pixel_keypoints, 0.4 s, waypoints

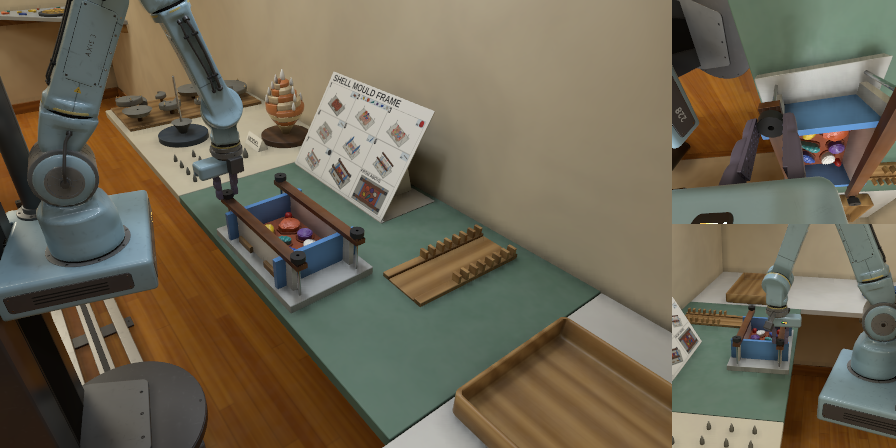R -243 -81 1107, 0 84 55, 77 -35 53, 27. Base. Camera 657, 0 -84 -55

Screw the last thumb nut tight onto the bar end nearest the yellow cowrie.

R390376500384453496408442503 B500500500
